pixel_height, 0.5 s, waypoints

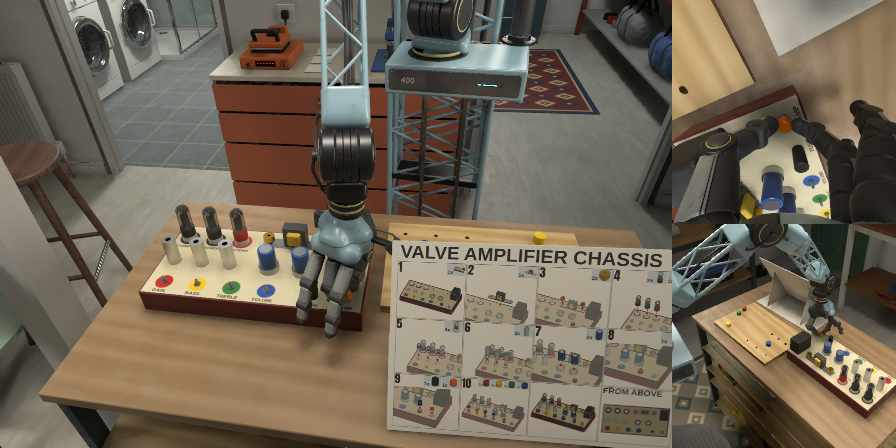R -8 624 615, -3 100 -4, -57 -5 -82, 16, tips 0 -20 175, 30 95 176, 0 20 177, -30 96 176. Base. Camera 708, -3 61 79, 100 5 0

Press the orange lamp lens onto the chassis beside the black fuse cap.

R350264134500500500525t500487501i500521488m500512501r500520488 B500500500
